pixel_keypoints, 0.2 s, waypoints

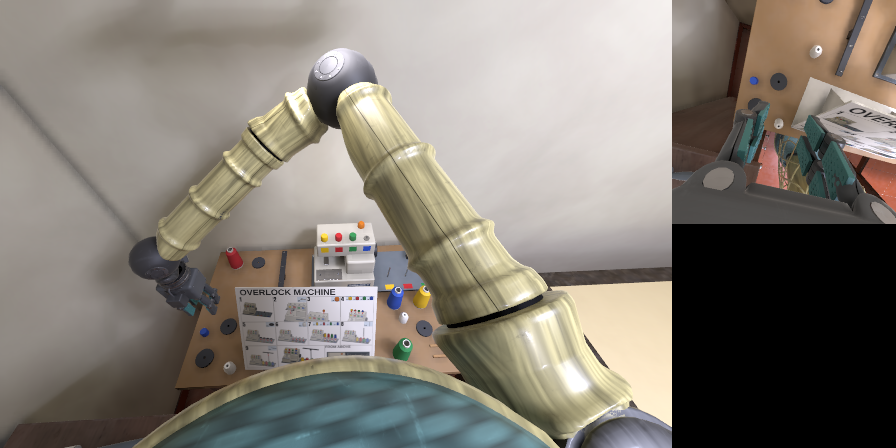R -364 218 681, 0 65 76, 100 -4 3, 48. Base. Head -13 46. Camera 922, 0 -70 -72

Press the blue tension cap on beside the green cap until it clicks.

R344597562351627552375625553 B500500500
